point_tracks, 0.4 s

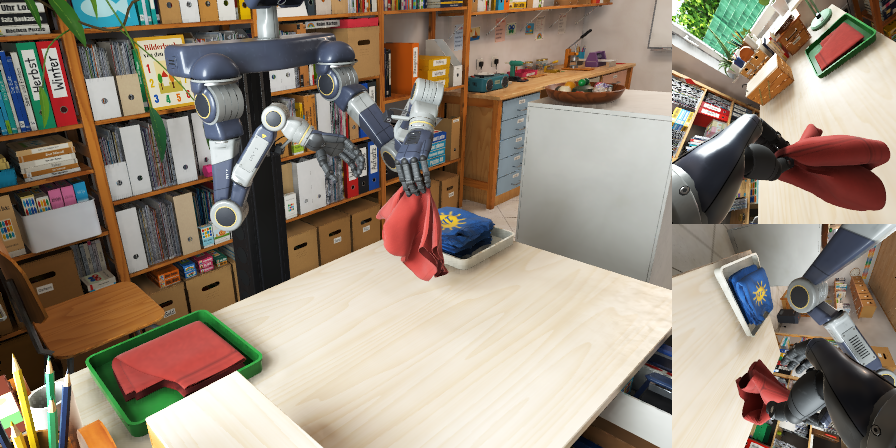R 26 -129 1358, 48 84 -26, 79 -27 56, 59, tips 15 10 124, 21 84 125, 4 84 126, -13 85 122, -28 87 109. L 184 -82 1229, 19 94 28, 56 -34 75, 0, tips 15 -40 125, 23 -54 127, 2 -51 125, -13 -47 121, -27 -49 109. Base. Camera 717, -5 -92 -38
0: (323.3, 137.9, 1.390)
1: (332.9, 177.5, 1.336)
2: (356.2, 170.8, 1.380)
3: (0.015, 0.010, 0.124)
4: (0.021, 0.084, 0.125)
5: (0.004, 0.084, 0.126)
6: (-0.013, 0.085, 0.122)
7: (-0.028, 0.087, 0.109)
10: (404.3, 139.1, 1.195)
11: (413.8, 187.5, 1.236)
12: (410.0, 189.9, 1.221)
13: (0.015, -0.040, 0.125)
14: (0.023, -0.054, 0.127)
15: (0.002, -0.051, 0.125)
16: (-0.013, -0.047, 0.121)
17: (-0.027, -0.049, 0.109)
base: (0.000, 0.000, 0.000)

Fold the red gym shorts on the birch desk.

0: (324.0, 138.2, 1.401)
1: (336.6, 175.3, 1.343)
2: (358.7, 168.5, 1.389)
7: (-0.028, 0.086, 0.109)
10: (404.2, 140.0, 1.193)
11: (413.7, 188.5, 1.234)
12: (409.6, 190.9, 1.220)
13: (0.019, -0.073, 0.107)
14: (0.019, -0.031, 0.116)
15: (0.004, -0.042, 0.120)
16: (-0.013, -0.046, 0.121)
